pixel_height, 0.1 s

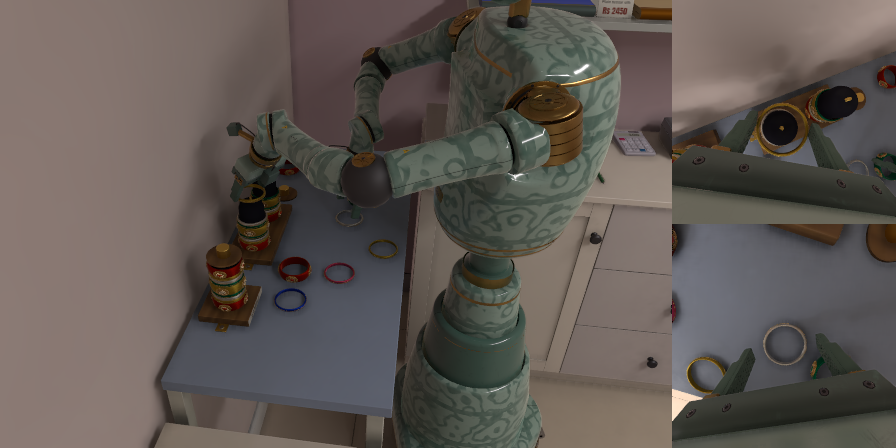R 29 847 1268, -20 98 -7, -37 -1 93, 85. L -200 723 1145, -36 87 33, 68 1 73, 71. Base. Camera 896, 0 58 81, 100 0 0

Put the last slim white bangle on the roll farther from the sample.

R348208033 L249195154500500500490 B500500500
